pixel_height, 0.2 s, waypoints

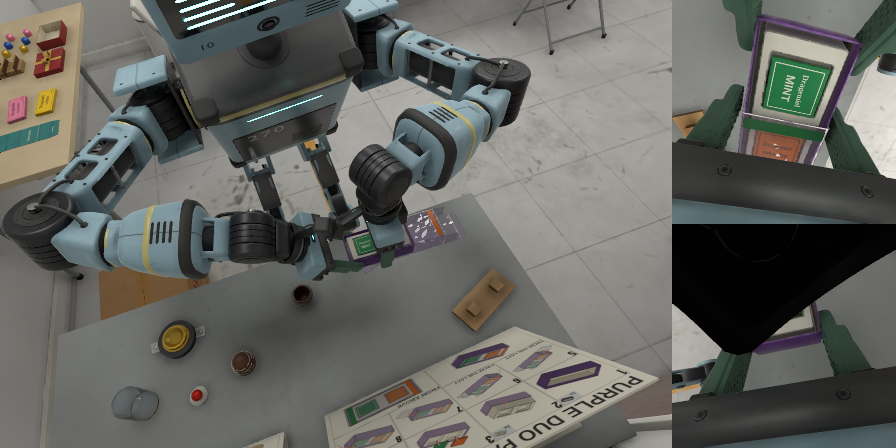R -31 626 323, 70 68 21, 27 2 -96, 58. L 25 633 338, 0 100 -1, -27 1 96, 69. Camera 785, -8 85 52, 100 9 0

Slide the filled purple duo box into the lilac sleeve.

R350250160500500500490 L383243152501500499501
